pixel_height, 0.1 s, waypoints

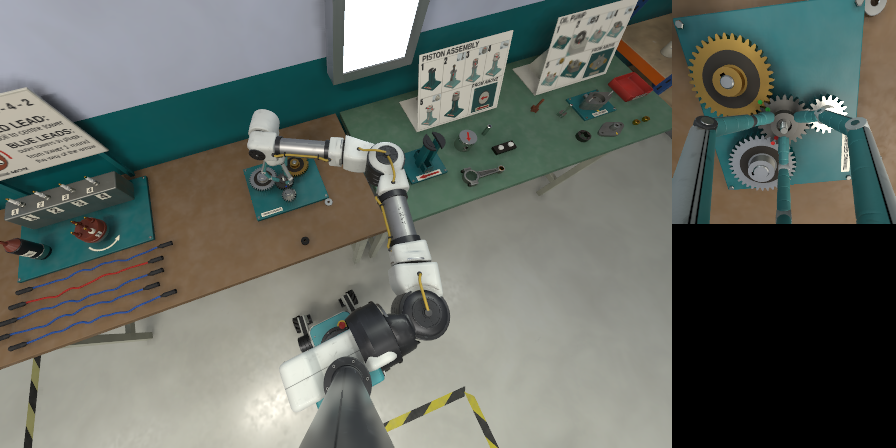R -210 902 539, 0 100 -1, -28 0 -96, 29, tips 0 -21 198, 18 11 199, -18 10 199. Base. Camera 959, 0 93 36, 100 0 0

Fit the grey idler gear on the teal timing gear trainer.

R283178052500500500486t500521494i471483487m528484487 B499500500
